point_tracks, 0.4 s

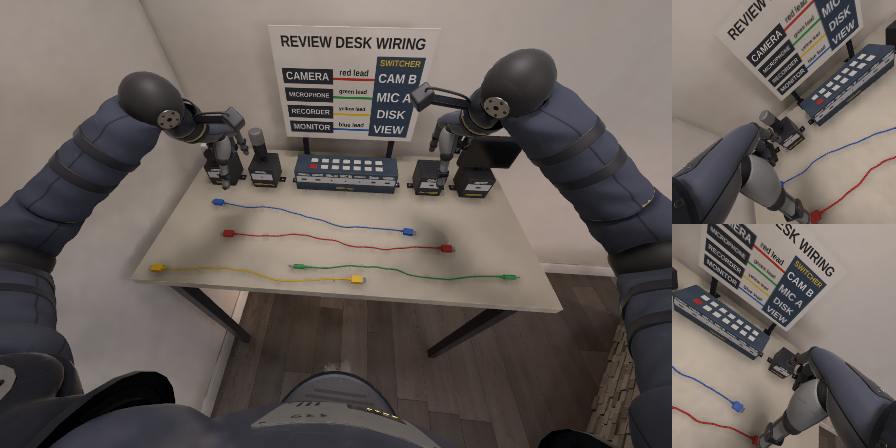R 211 -127 506, 0 62 79, 11 -78 61, 72, tips 15 -12 123, 15 106 124, 6 44 74, -10 40 66, -21 39 59. L -228 -132 552, -2 60 80, -14 79 -60, 72, tips 15 12 123, 15 -105 124, 6 -44 74, -10 -40 66, -21 -39 60. Camera 1428, 0 -62 -79
0: (458.6, 105.2, 0.412)
1: (438.9, 177.1, 0.478)
2: (432.6, 149.5, 0.535)
3: (0.015, -0.012, 0.123)
4: (0.015, 0.106, 0.124)
5: (0.006, 0.044, 0.074)
6: (-0.010, 0.040, 0.066)
7: (-0.021, 0.039, 0.059)
10: (215.8, 115.0, 0.457)
11: (227.1, 179.0, 0.525)
12: (242.8, 153.0, 0.580)
13: (0.015, 0.012, 0.123)
14: (0.015, -0.105, 0.124)
15: (0.006, -0.044, 0.074)
16: (-0.010, -0.040, 0.066)
17: (-0.021, -0.039, 0.060)

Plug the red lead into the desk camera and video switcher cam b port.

0: (458.6, 105.1, 0.412)
1: (438.9, 177.0, 0.478)
2: (432.6, 149.4, 0.534)
5: (0.006, 0.044, 0.075)
6: (-0.010, 0.040, 0.067)
7: (-0.021, 0.039, 0.060)
10: (231.8, 135.7, 0.481)
11: (233.5, 190.0, 0.560)
12: (252.9, 163.6, 0.607)
14: (0.015, -0.106, 0.124)
15: (0.006, -0.043, 0.075)
16: (-0.010, -0.040, 0.067)
